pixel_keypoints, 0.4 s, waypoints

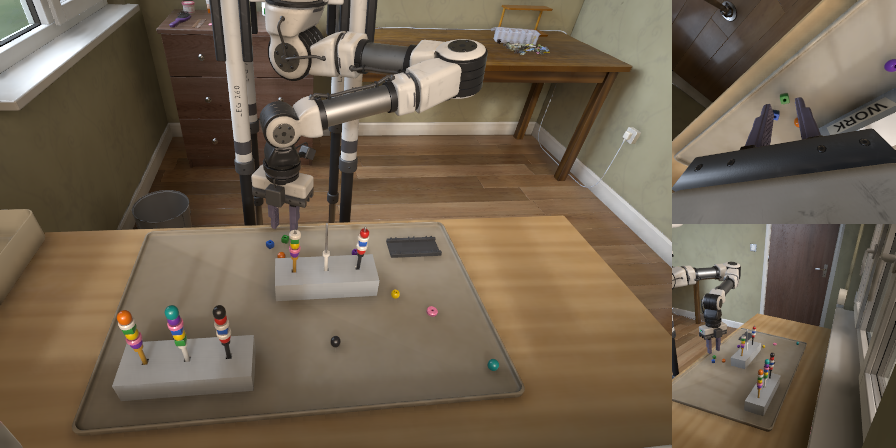R -108 0 832, -5 77 63, 95 24 -21, 31. Base. Camera 1366, 5 -77 -63

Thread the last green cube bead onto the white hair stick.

R447447526438513523460521523 B500500500
